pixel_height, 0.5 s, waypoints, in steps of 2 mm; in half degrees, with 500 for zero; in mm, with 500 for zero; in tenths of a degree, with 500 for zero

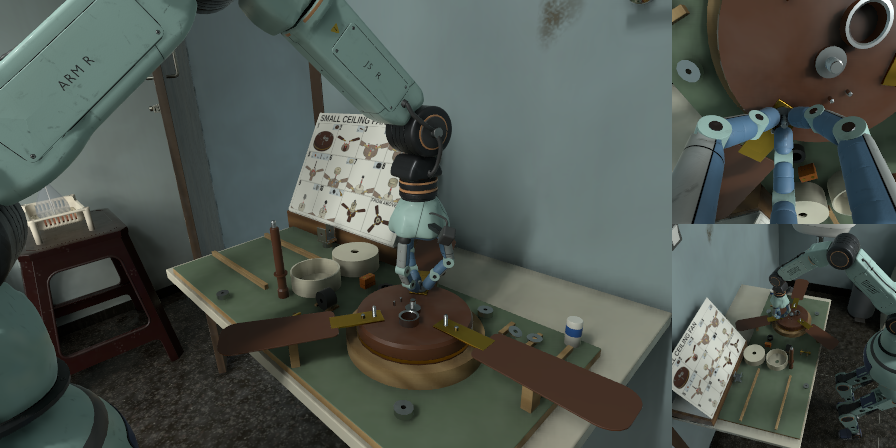R 112 346 625, 0 100 0, -97 0 25, 10, tips 0 -13 146, 11 7 146, -10 6 146. Base. Camera 1198, -3 35 94, 100 8 0

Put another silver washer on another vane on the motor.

R418272434500500500512t500495501i505503501m494504501
